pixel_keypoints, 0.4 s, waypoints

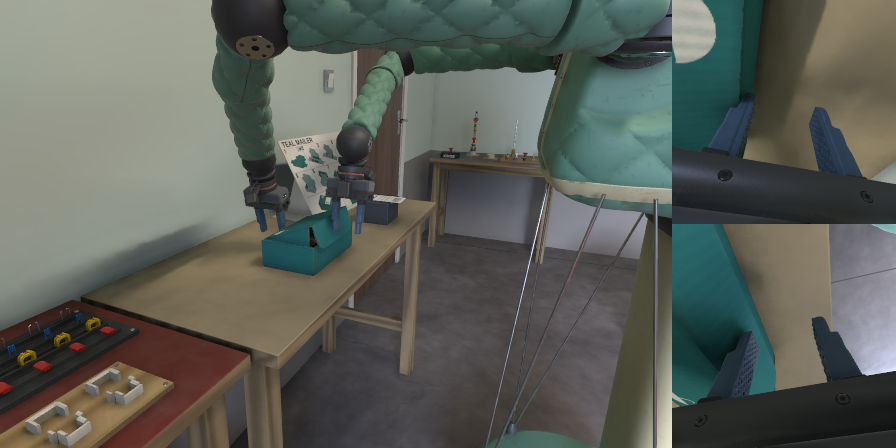R 27 9 1071, -8 99 11, 91 12 -41, 50. L -171 12 1161, 10 85 51, -91 -14 40, 50. Base. Camera 1202, 0 -96 -30

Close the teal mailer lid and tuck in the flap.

R509421500491490501519496498 L428446500425502501449509498 B500500500
